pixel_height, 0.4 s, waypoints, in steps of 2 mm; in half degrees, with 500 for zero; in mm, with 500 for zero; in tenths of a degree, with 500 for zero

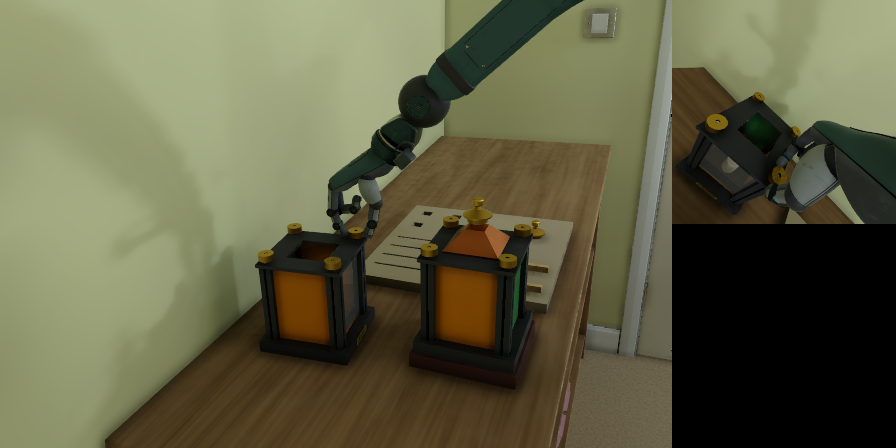R 7 399 932, 0 100 -1, -94 0 35, 15, tips 14 25 124, 18 66 125, 7 44 69. Base. Camera 1353, -2 38 92, 100 6 0

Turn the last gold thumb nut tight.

R354228477500500500485t492515499i509486498m500500499 B500500500
